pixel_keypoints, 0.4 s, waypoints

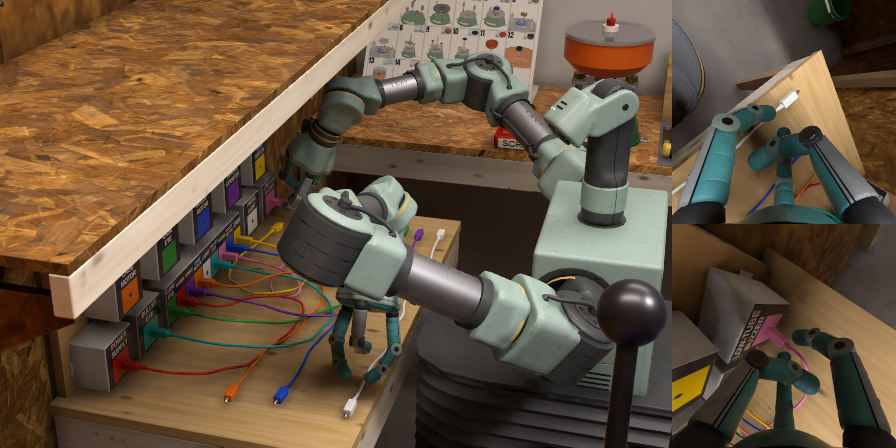R -96 -51 2026, -46 73 50, 83 55 -3, 29, tips 0 28 102, 16 10 146, -17 10 146. L 29 207 1467, -17 97 -17, -25 -21 -95, 29, tips 0 -28 102, 17 -10 146, -17 -10 146. Base. Camera 846, -1 -91 -42

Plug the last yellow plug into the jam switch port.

R486383479449442485467461483t500500499i500500499m499500500 L534593499515715498524720500t500500500i500500500m500500500 B500500500
